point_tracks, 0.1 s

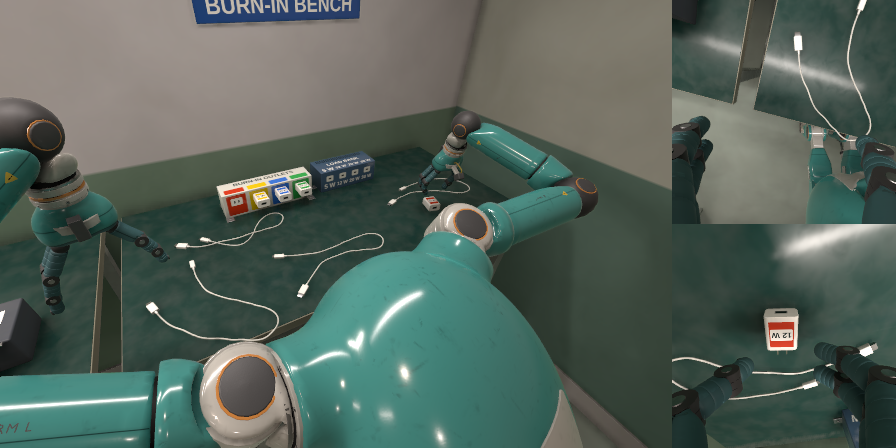R 318 -119 1007, -9 59 80, -96 16 -22, 54, tips 0 -36 145, 12 35 147, -12 35 147. L -354 82 495, -1 79 61, 75 -39 52, 126, tips 0 75 145, 12 -74 147, -12 -74 147. Base. Camera 600, 2 -79 -62
0: (448.2, 157.5, 0.911)
1: (444.2, 184.3, 1.015)
2: (423.7, 187.3, 0.999)
3: (0.000, -0.036, 0.145)
4: (0.012, 0.035, 0.147)
5: (-0.012, 0.035, 0.147)
10: (72.6, 213.5, 0.422)
11: (159.1, 254.3, 0.533)
12: (53.9, 299.1, 0.457)
13: (0.000, 0.075, 0.145)
14: (0.012, -0.074, 0.147)
15: (-0.012, -0.074, 0.147)
base: (0.000, 0.000, 0.000)

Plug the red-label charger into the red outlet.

0: (448.1, 160.3, 0.914)
1: (444.3, 186.8, 1.018)
2: (423.7, 189.7, 1.002)
3: (0.000, -0.036, 0.146)
4: (0.012, 0.036, 0.147)
10: (72.9, 213.2, 0.422)
11: (159.3, 254.1, 0.534)
12: (54.1, 298.9, 0.457)
